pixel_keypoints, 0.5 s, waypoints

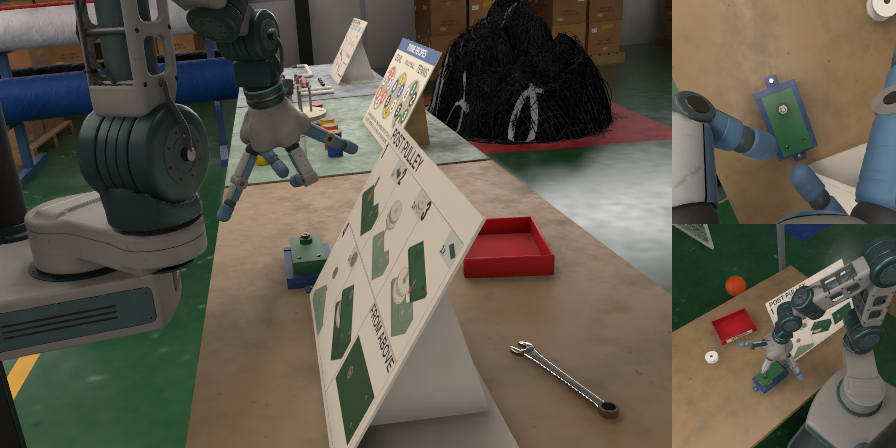R -71 -60 1102, 21 80 57, 54 39 -74, 23, tips 0 -20 127, 124 0 138, 0 22 127, -124 0 138. Base. Camera 471, -8 -93 -35

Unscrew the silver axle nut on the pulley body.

R441360513453450508463462510t500500501i500500500m500499501r500500500
